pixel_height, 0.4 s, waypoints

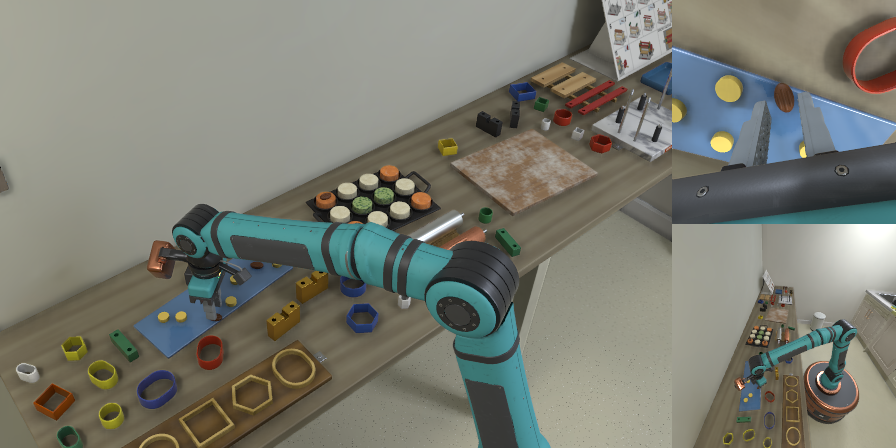R -257 1139 992, 0 100 0, -18 0 -98, 26. Camera 1181, 0 67 74, 100 0 0

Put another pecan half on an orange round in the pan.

R214313022500499500500
